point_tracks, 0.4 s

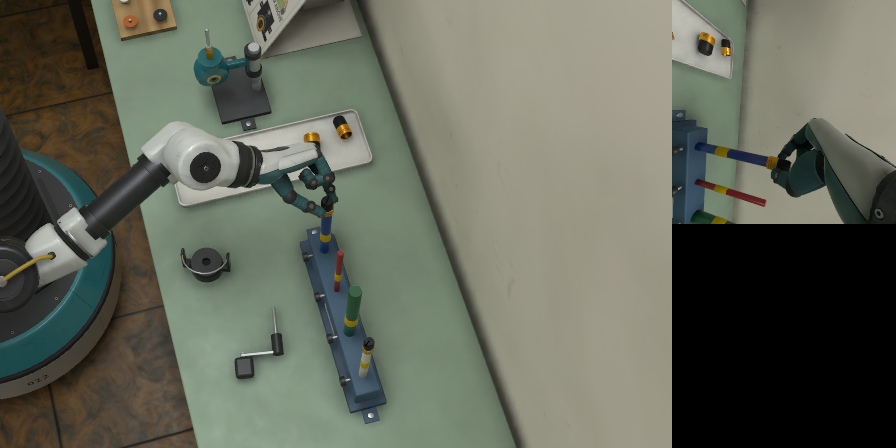R -15 -34 1656, 61 68 41, 61 -73 31, 6, tips 16 30 124, 16 58 126, 6 45 63, -10 43 56, -22 41 51. Base. Camera 1708, 4 -42 -91
0: (273.3, 142.8, 1.607)
1: (319.4, 206.6, 1.652)
2: (330.3, 193.7, 1.660)
3: (0.016, 0.030, 0.124)
4: (0.016, 0.058, 0.126)
5: (0.006, 0.045, 0.063)
6: (-0.010, 0.043, 0.056)
7: (-0.022, 0.041, 0.051)
base: (0.000, 0.000, 0.000)

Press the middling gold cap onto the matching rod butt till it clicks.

0: (272.7, 146.1, 1.617)
1: (319.9, 207.9, 1.662)
2: (328.1, 198.2, 1.668)
3: (0.020, 0.061, 0.111)
4: (0.023, 0.026, 0.110)
6: (-0.011, 0.042, 0.056)
7: (-0.021, 0.041, 0.051)
